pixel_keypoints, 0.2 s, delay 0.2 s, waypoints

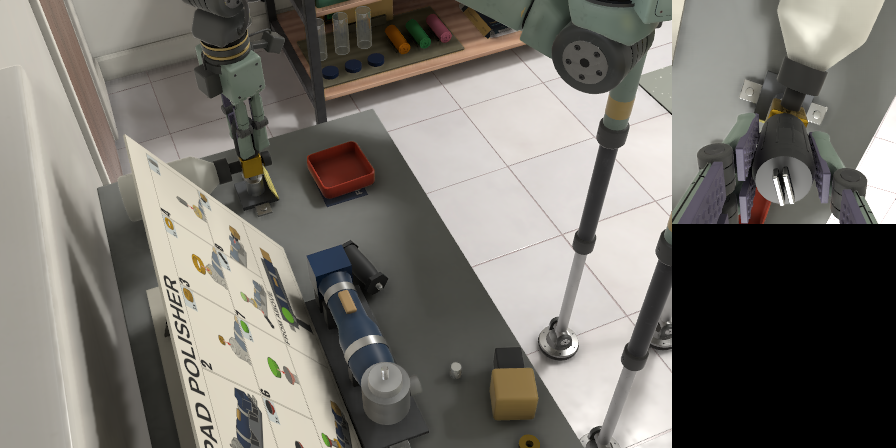R -133 -130 1168, 7 67 74, -63 -54 56, 33. Camera 884, -7 -67 -74

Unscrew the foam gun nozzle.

R394265500410387495406345506
